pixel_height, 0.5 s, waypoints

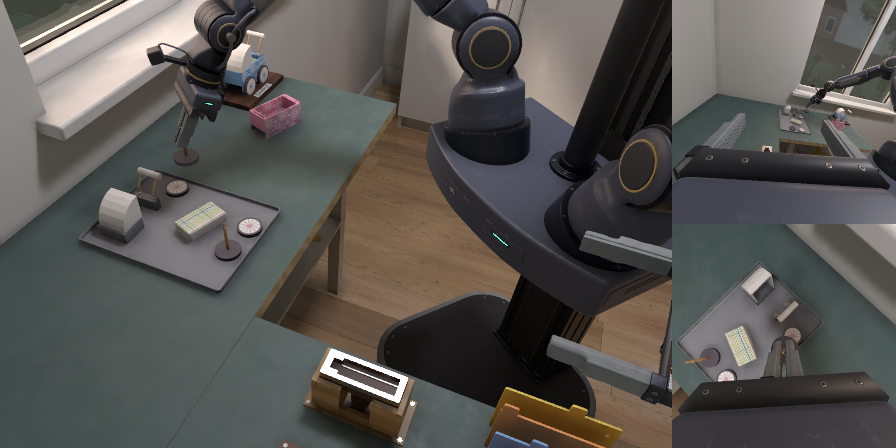R -272 592 845, -39 90 -19, -45 0 89, 5. L 224 365 302, -87 7 48, 47 -15 87, 110. Camera 724, 2 69 73, 100 -3 0

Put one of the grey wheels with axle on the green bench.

R212139069500500499495 L580293359500500500500
